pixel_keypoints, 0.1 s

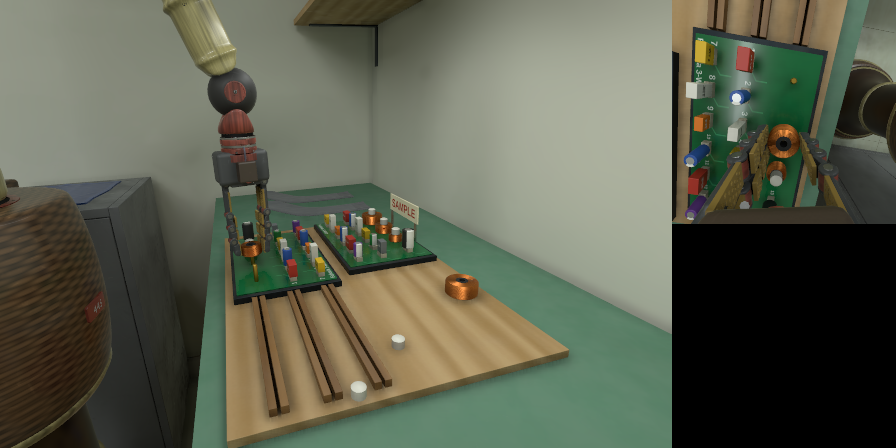R -170 36 718, 4 95 31, -88 18 -45, 40. Camera 325, -4 -95 -31

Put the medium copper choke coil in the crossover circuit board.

R407440502424526497404533508
